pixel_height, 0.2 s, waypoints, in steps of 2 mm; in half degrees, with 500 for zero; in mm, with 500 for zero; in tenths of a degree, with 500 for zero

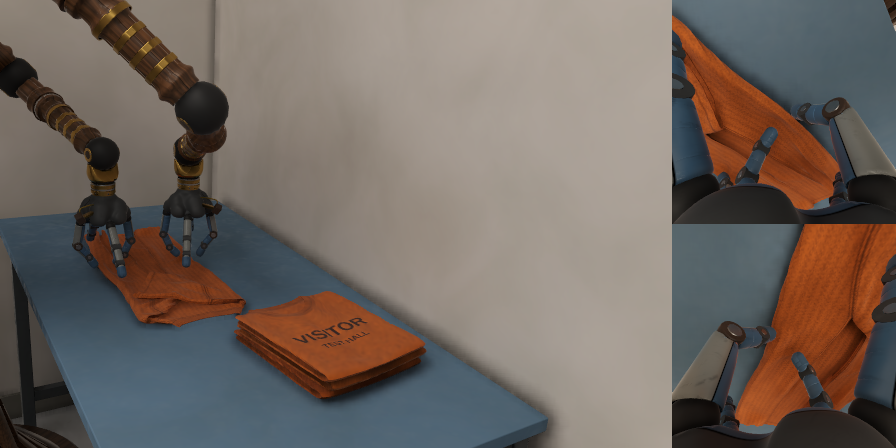R -365 641 1729, 0 100 0, -98 0 -17, 41, tips 0 -29 180, 146 0 158, -1 31 180, -146 0 158. L -554 639 1606, 0 100 0, -83 0 -56, 35, tips 0 27 178, 146 0 157, 0 -28 179, -146 0 158. Base. Camera 1489, 2 30 96, 100 -7 0

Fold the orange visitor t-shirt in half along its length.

R187244430500506500495t500502499i500500500m501496499r500500500 L104255430500497500500t500500500i500500500m500499500r500500500 B500500500
